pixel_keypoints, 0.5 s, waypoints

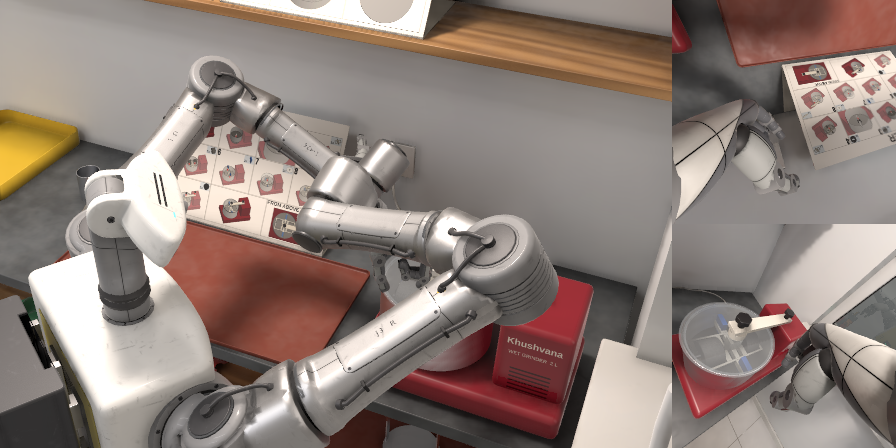R 111 96 1401, -1 81 59, 100 -5 9, 27, tips 14 20 134, 16 80 135, 7 47 80, -11 44 71. L 49 -143 1785, -12 -59 80, -1 -80 -60, 41, tips 12 -11 133, 16 -90 135, 7 -47 80, -11 -43 71. Base. Camera 1197, 1 -81 -59

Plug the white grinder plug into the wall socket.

done
